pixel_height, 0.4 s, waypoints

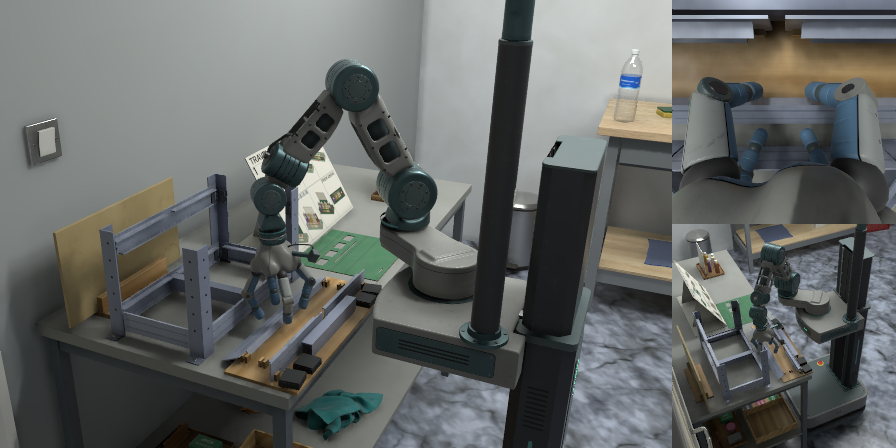R -112 752 1357, 9 99 -4, -94 7 -34, 79, tips 0 -49 157, 49 0 158, 0 49 158, -49 0 158. Base. Camera 791, 1 38 93, 100 -1 0

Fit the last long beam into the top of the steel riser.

R279309031500500500501t500500500i500500500m500500500r499500500 B500500500
